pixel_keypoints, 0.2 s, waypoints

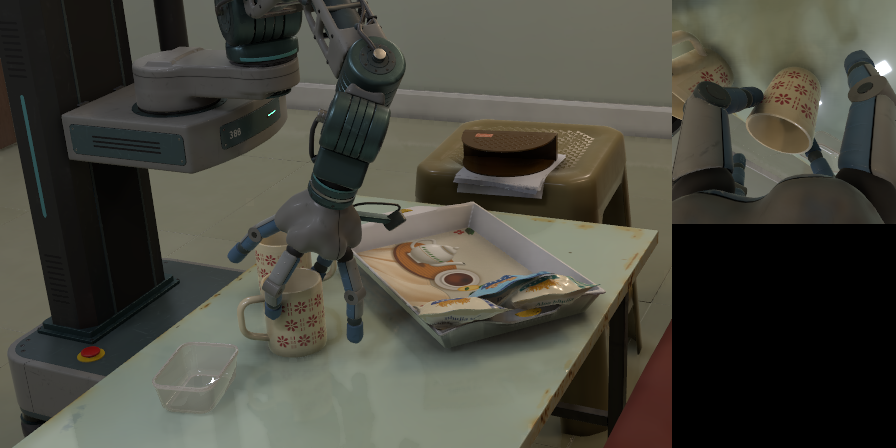R -54 89 1464, -29 78 56, -52 36 -78, 74, tips 0 -46 157, 97 0 156, 0 46 157, -97 0 156. Camera 714, -8 -92 -38

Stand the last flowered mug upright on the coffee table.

R481490501478577501437623498t500496500i500500500m500504500
